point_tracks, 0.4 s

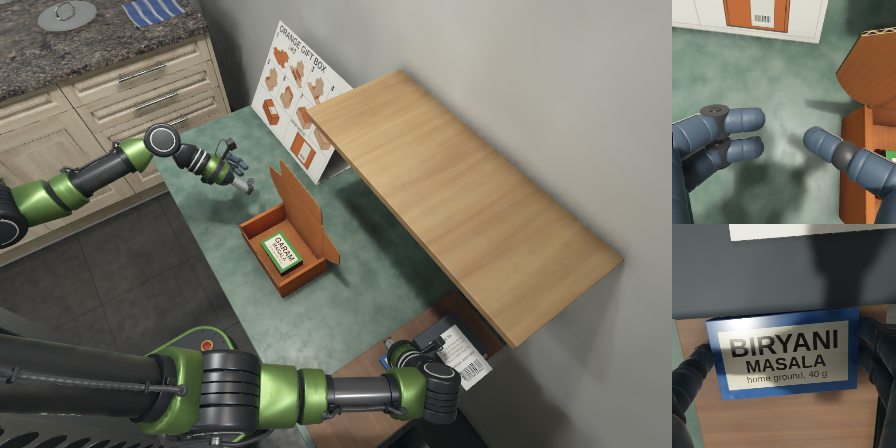R 160 325 856, 16 44 88, 57 69 -45, 106, tips 0 -61 146, 12 62 147, -12 62 147. L -231 -127 1016, 50 3 87, 61 70 -38, 26, tips 0 22 129, 12 -21 130, -12 -21 130. Base. Camera 925, 1 -53 -85
0: (406.6, 361.7, 0.750)
1: (388.7, 345.0, 0.884)
2: (425.4, 393.2, 0.827)
3: (0.000, -0.061, 0.146)
4: (0.012, 0.062, 0.147)
5: (-0.012, 0.062, 0.147)
10: (213.4, 167.9, 0.912)
11: (252.8, 180.8, 1.007)
12: (243.7, 169.6, 1.025)
13: (0.000, 0.022, 0.129)
14: (0.012, -0.021, 0.130)
15: (-0.012, -0.021, 0.130)
base: (0.000, 0.000, 0.000)

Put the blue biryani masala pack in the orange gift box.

0: (407.2, 361.0, 0.744)
1: (391.3, 347.3, 0.874)
2: (423.4, 389.3, 0.825)
3: (0.000, -0.045, 0.147)
4: (0.012, 0.048, 0.148)
5: (-0.012, 0.046, 0.148)
10: (213.5, 167.9, 0.912)
11: (252.9, 180.8, 1.007)
12: (243.8, 169.6, 1.025)
